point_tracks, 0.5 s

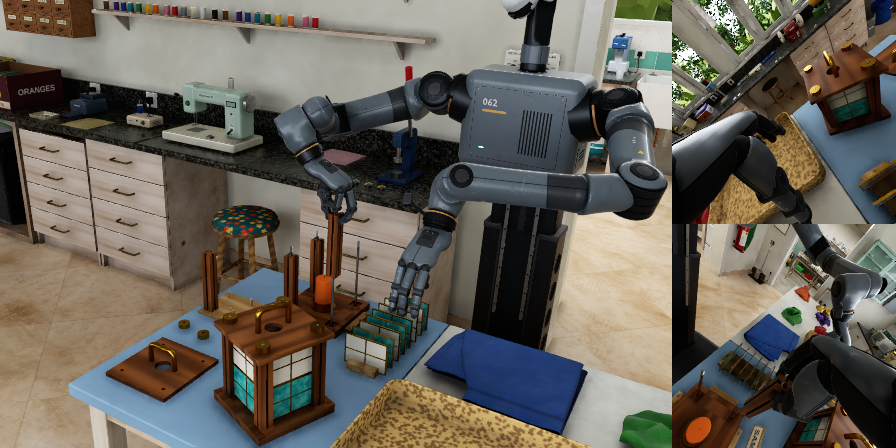R 2 -20 1451, -2 92 40, 86 21 -46, 20, tips 16 27 123, 25 64 125, 6 64 124, -14 43 56. L 148 138 1251, -3 93 37, 53 -30 79, 96, tips 17 13 122, 29 -106 123, 6 -107 125, -18 -107 121. Base. Camera 824, 3 -93 -37
0: (336.8, 163.6, 1.403)
1: (328.3, 212.4, 1.460)
2: (343.7, 216.1, 1.442)
3: (0.016, 0.027, 0.123)
4: (0.025, 0.064, 0.125)
5: (0.006, 0.064, 0.124)
6: (-0.014, 0.043, 0.056)
10: (416.1, 237.0, 1.207)
11: (423.7, 282.6, 1.297)
12: (397.6, 305.6, 1.205)
13: (0.017, 0.013, 0.122)
14: (0.029, -0.106, 0.123)
15: (0.006, -0.107, 0.125)
16: (-0.018, -0.107, 0.121)
base: (0.000, 0.000, 0.000)

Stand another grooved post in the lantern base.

0: (335.3, 205.2, 1.439)
1: (329.6, 252.0, 1.492)
2: (339.2, 254.6, 1.481)
3: (0.020, 0.047, 0.117)
4: (0.024, 0.052, 0.121)
5: (0.006, 0.054, 0.120)
6: (-0.013, 0.043, 0.056)
10: (416.1, 237.0, 1.207)
11: (423.6, 282.6, 1.297)
12: (397.6, 305.6, 1.205)
